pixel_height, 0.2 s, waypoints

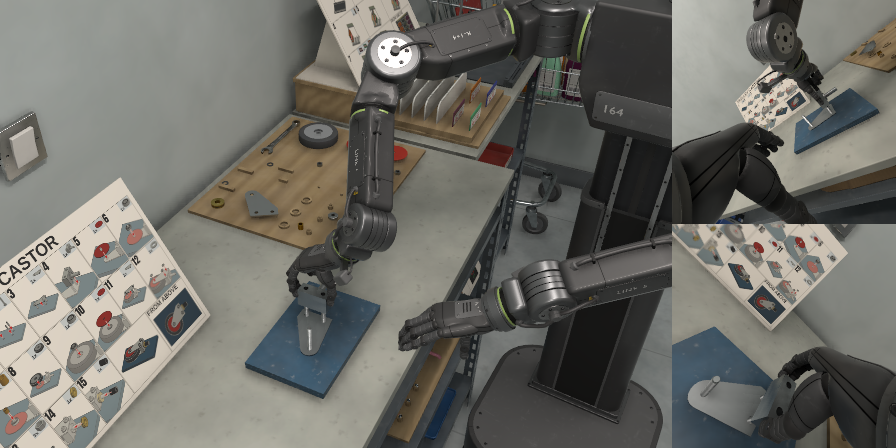R -41 860 919, 1 100 3, -90 -1 44, 51, tips 13 6 105, 20 69 105, 6 69 105, -9 36 47, -18 35 42. L 152 819 760, -29 96 3, 95 29 -11, 81, tips 13 10 103, 18 -89 104, 3 -90 105, -11 -90 102, -24 -88 86. Base. Camera 938, 0 61 79, 100 0 0

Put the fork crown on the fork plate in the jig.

R312301060500500500485t502524497i498490499m499488498r500500500l500500500 L434344120 B500500500
